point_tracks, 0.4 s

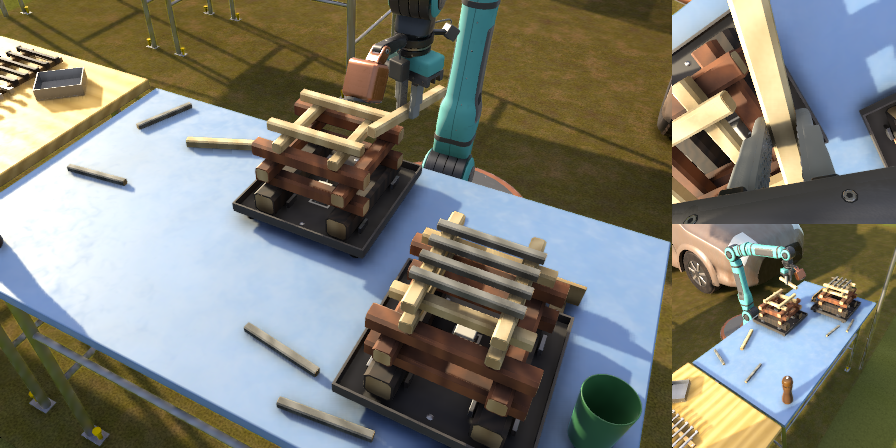R 137 -220 1102, 1 74 68, 70 48 -53, 21. Base. Camera 849, -1 -73 -68
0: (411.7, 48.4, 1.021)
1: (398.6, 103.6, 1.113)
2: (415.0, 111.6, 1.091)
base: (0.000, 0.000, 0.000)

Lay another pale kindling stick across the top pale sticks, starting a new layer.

0: (361.0, 39.1, 1.023)
1: (354.4, 97.4, 1.109)
2: (363.9, 100.2, 1.101)
